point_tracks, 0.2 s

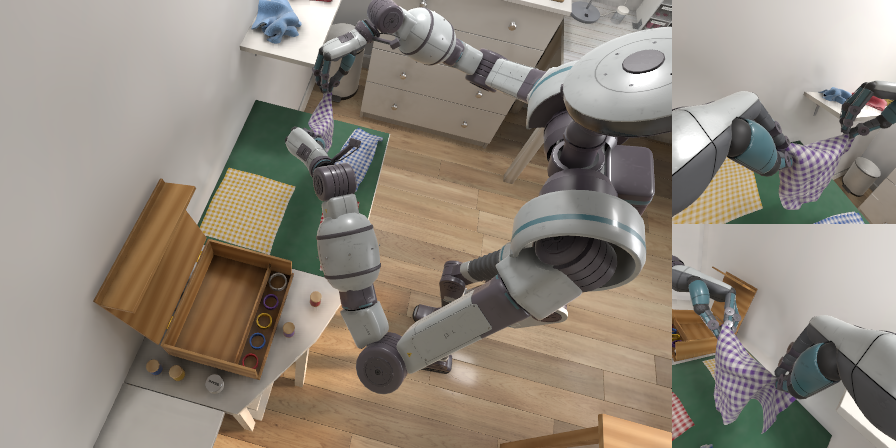R -27 -407 1363, -32 71 62, -87 4 -49, 0, tips 21 48 154, 30 65 155, 6 61 155. L -68 -238 1289, 13 -30 94, 88 47 3, 0, tips 20 -46 154, 30 -61 154, 5 -61 154. Base. Camera 1328, 9 -48 -87
0: (339.3, 45.8, 1.288)
1: (328.9, 85.1, 1.368)
2: (323.0, 84.3, 1.358)
3: (0.021, 0.048, 0.154)
4: (0.030, 0.065, 0.155)
5: (0.006, 0.061, 0.155)
10: (302.3, 143.3, 1.176)
11: (313.8, 139.0, 1.290)
12: (307.5, 135.6, 1.289)
13: (0.020, -0.046, 0.154)
14: (0.030, -0.061, 0.154)
15: (0.005, -0.061, 0.154)
base: (0.000, 0.000, 0.000)

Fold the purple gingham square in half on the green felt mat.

0: (339.0, 49.2, 1.300)
1: (328.7, 88.2, 1.378)
2: (322.6, 87.3, 1.368)
3: (0.023, 0.059, 0.150)
4: (0.029, 0.058, 0.152)
5: (0.006, 0.058, 0.153)
10: (304.9, 137.9, 1.164)
11: (313.6, 137.0, 1.281)
12: (307.2, 133.4, 1.280)
13: (0.022, -0.059, 0.150)
14: (0.029, -0.054, 0.152)
15: (0.006, -0.058, 0.153)
